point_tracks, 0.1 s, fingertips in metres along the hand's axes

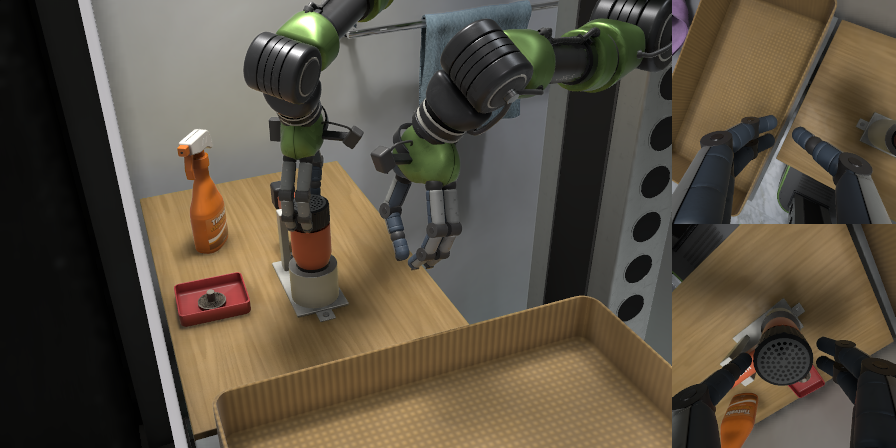R -42 -24 1055, 3 89 46, -22 46 -86, 71, tips 0 -45 146, 12 43 146, -12 43 147. L 92 34 874, -10 97 22, -61 -24 75, 17, tips 0 18 145, 12 -16 147, -12 -17 147. Base. Camera 677, -5 -86 -51
0: (301.5, 127.4, 0.999)
1: (313.7, 192.8, 1.094)
2: (297.8, 220.4, 1.016)
3 thumb: (0.000, -0.045, 0.146)
4 index: (0.012, 0.043, 0.146)
5 middle: (-0.012, 0.043, 0.147)
10: (425.1, 151.6, 0.848)
11: (401.4, 247.0, 0.888)
12: (422.9, 255.2, 0.860)
13 thumb: (0.000, 0.018, 0.145)
14 index: (0.012, -0.016, 0.147)
15 middle: (-0.012, -0.017, 0.147)
base: (0.000, 0.000, 0.000)

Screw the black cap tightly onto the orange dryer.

0: (299.3, 127.8, 0.998)
1: (297.0, 193.9, 1.092)
2: (316.5, 219.2, 1.017)
4 index: (0.012, 0.043, 0.147)
10: (425.1, 151.6, 0.848)
11: (401.5, 247.0, 0.888)
12: (422.7, 255.2, 0.860)
14 index: (0.012, -0.016, 0.146)
